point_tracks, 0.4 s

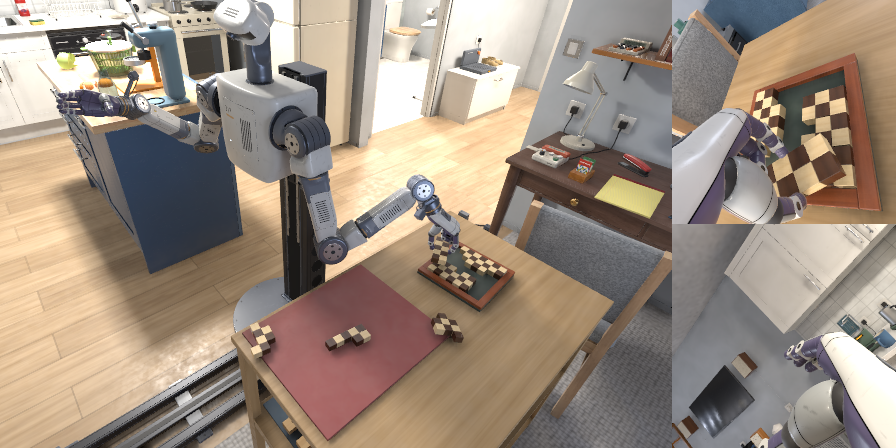R -693 -333 1098, 31 45 -84, -88 -19 -43, 96, tips 15 -12 123, 21 106 124, 4 106 125, -13 107 122, -28 104 102. L 338 78 1265, -4 80 60, -95 -22 22, 25, tips 15 -19 124, 16 -73 126, 7 -45 63, -10 -43 56, -22 -41 51. Base. Camera 883, 5 -80 -60
0: (94.3, 95.2, 1.198)
1: (109.1, 109.8, 1.123)
2: (61.0, 96.2, 1.073)
3: (0.015, -0.012, 0.123)
4: (0.021, 0.106, 0.124)
5: (0.004, 0.106, 0.125)
6: (-0.013, 0.107, 0.122)
7: (-0.028, 0.104, 0.102)
10: (448.7, 217.2, 1.193)
11: (433.6, 245.8, 1.270)
12: (447.8, 249.0, 1.260)
13: (0.015, -0.019, 0.124)
14: (0.016, -0.073, 0.126)
15: (0.007, -0.045, 0.063)
16: (-0.010, -0.043, 0.056)
17: (-0.022, -0.041, 0.051)
base: (0.000, 0.000, 0.000)

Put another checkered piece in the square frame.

0: (94.2, 95.3, 1.198)
1: (109.0, 109.9, 1.123)
2: (60.8, 96.4, 1.073)
10: (459.2, 214.5, 1.218)
11: (446.4, 242.6, 1.296)
12: (455.1, 246.4, 1.283)
13: (0.017, -0.038, 0.120)
14: (0.017, -0.054, 0.121)
16: (-0.011, -0.043, 0.056)
17: (-0.021, -0.041, 0.052)
